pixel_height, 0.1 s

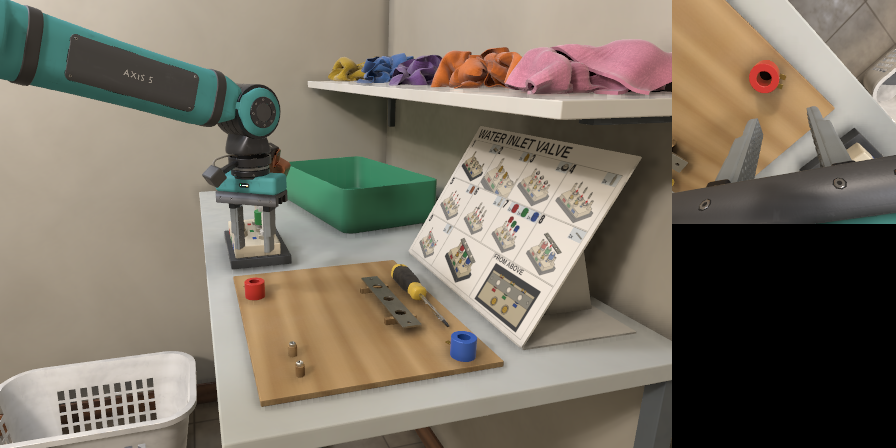R -142 284 854, 0 100 1, -95 0 32, 45. Camera 376, 0 28 96, 100 1 0

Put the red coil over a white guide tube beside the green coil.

R252259073499489500500
